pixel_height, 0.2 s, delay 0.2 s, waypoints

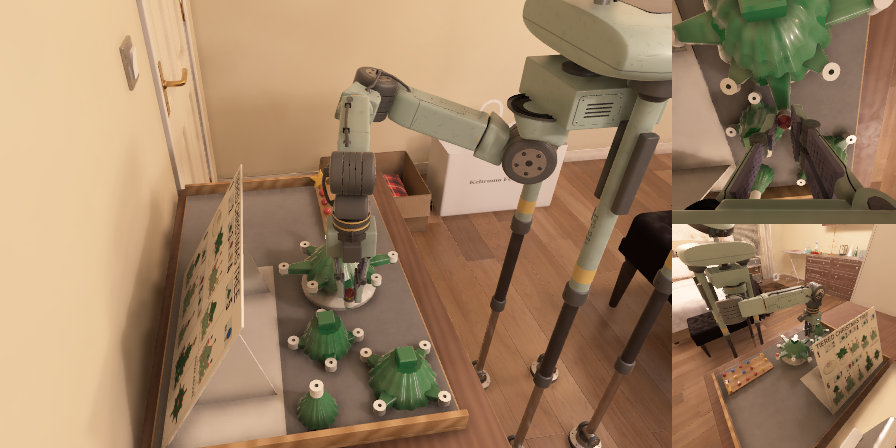R 26 650 690, 0 100 0, 100 0 2, 17. Base. Camera 756, 0 59 81, 100 0 0

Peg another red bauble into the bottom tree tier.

R348287106500498500493 B500500500
